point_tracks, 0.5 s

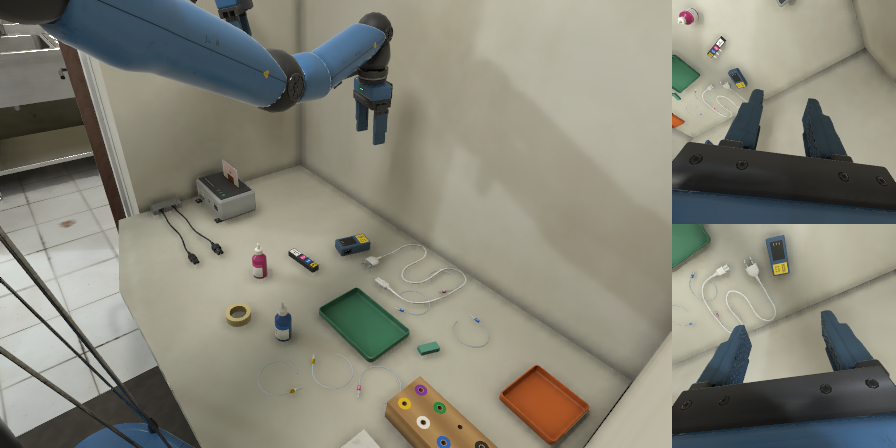R 83 -222 995, 1 81 59, -40 -53 74, 76. L -233 -457 1055, 20 81 55, 10 -58 81, 44. Base. Camera 721, 4 -82 -57
0: (371.2, 80.9, 0.925)
1: (378.8, 138.8, 0.960)
2: (360.3, 124.2, 1.031)
10: (228.1, -8.3, 0.989)
11: (247.5, 41.5, 1.081)
12: (240.6, 47.1, 1.029)
base: (0.000, 0.000, 0.000)

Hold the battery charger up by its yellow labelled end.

0: (369.5, 100.9, 0.950)
1: (377.0, 156.6, 0.985)
2: (359.0, 141.1, 1.057)
10: (230.1, 12.6, 1.014)
11: (248.8, 59.5, 1.107)
12: (242.2, 65.9, 1.055)
